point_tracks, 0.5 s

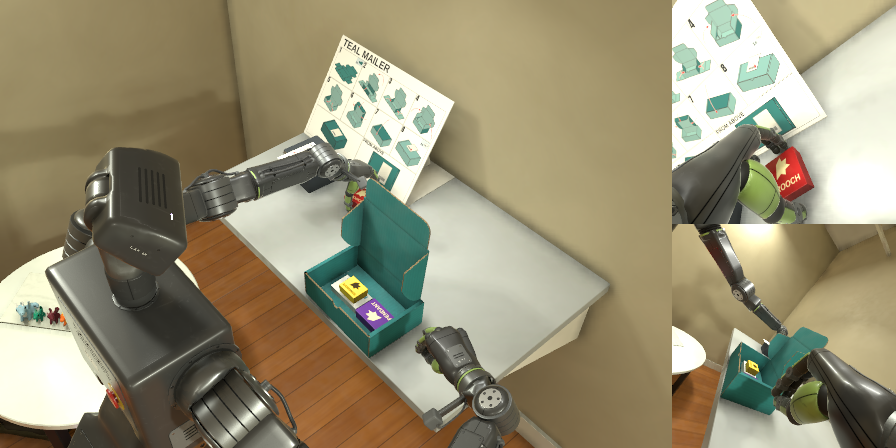R 169 240 1336, -23 16 96, -32 -95 8, 0, tips 15 41 124, 23 50 125, 6 49 125, -10 41 60, -22 40 55. L 65 -71 1821, 6 67 74, -67 57 -47, 78, tips 15 0 124, 24 -94 125, 7 -94 125, -10 -40 66, -21 -39 60. Base. Camera 2047, -1 -71 -70
0: (448.4, 350.1, 1.221)
1: (425.6, 354.2, 1.335)
2: (422.2, 344.1, 1.337)
3: (0.015, 0.041, 0.124)
4: (0.023, 0.050, 0.125)
5: (0.006, 0.049, 0.125)
6: (-0.010, 0.041, 0.060)
7: (-0.022, 0.040, 0.055)
10: (358.7, 161.7, 1.733)
11: (347.5, 206.4, 1.798)
12: (372.3, 185.4, 1.845)
13: (0.015, 0.000, 0.124)
14: (0.024, -0.094, 0.125)
15: (0.007, -0.094, 0.125)
16: (-0.010, -0.040, 0.066)
17: (-0.021, -0.039, 0.060)
base: (0.000, 0.000, 0.000)

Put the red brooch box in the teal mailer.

0: (448.3, 350.0, 1.221)
1: (425.6, 354.1, 1.335)
2: (422.2, 344.0, 1.337)
3: (0.015, 0.045, 0.123)
4: (0.023, 0.048, 0.124)
5: (0.006, 0.048, 0.124)
7: (-0.021, 0.040, 0.055)
10: (358.7, 161.7, 1.733)
11: (352.5, 202.1, 1.807)
12: (367.5, 189.4, 1.835)
13: (0.015, -0.019, 0.124)
14: (0.024, -0.078, 0.125)
15: (0.007, -0.079, 0.126)
16: (-0.010, -0.040, 0.065)
